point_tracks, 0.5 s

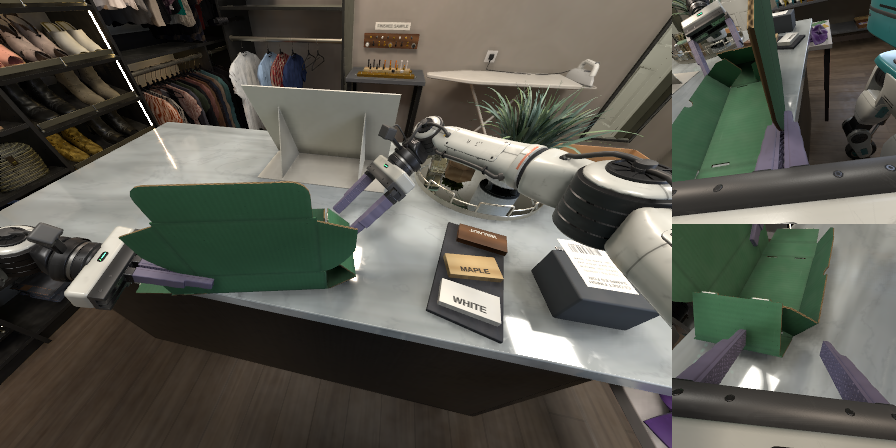R 20 -11 549, -70 67 25, -20 -52 83, 109. L -240 104 431, 91 25 33, 4 74 -67, 3. Base. Head 0 45. Camera 432, 0 -71 -70
0: (380.9, 182.2, 0.520)
1: (350.1, 233.3, 0.496)
2: (337.5, 205.9, 0.603)
10: (128.8, 266.9, 0.391)
11: (204.3, 284.3, 0.423)
12: (208.3, 273.3, 0.438)
base: (0.000, 0.000, 0.000)
head: (0.001, 0.779)

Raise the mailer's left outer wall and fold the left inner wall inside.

0: (386.6, 183.0, 0.520)
1: (355.0, 233.7, 0.499)
2: (342.2, 205.1, 0.604)
10: (129.9, 267.1, 0.393)
11: (205.0, 284.2, 0.425)
12: (208.6, 274.5, 0.439)
